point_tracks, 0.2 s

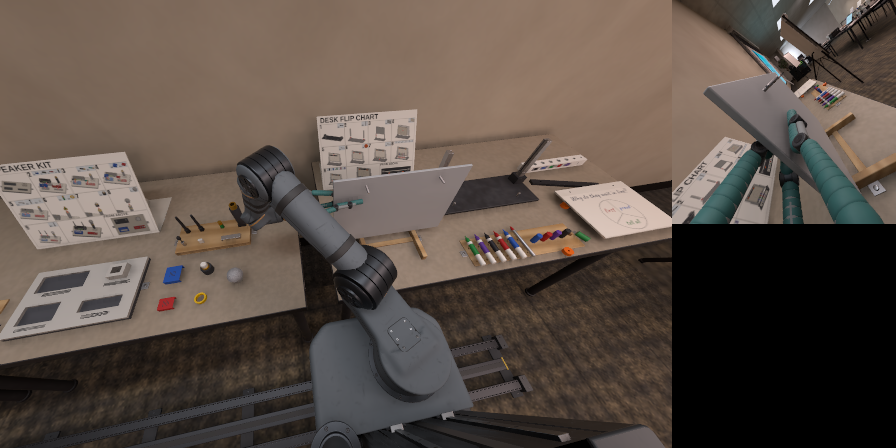R 64 -78 689, 98 -17 8, 19 78 -59, 17. Base. Camera 734, 0 -61 -79
0: (316.7, 203.7, 0.680)
1: (354.8, 192.7, 0.700)
2: (357.8, 201.5, 0.678)
base: (0.000, 0.000, 0.000)

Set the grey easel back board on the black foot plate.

0: (317.0, 203.8, 0.678)
1: (354.5, 191.3, 0.704)
2: (358.6, 203.2, 0.674)
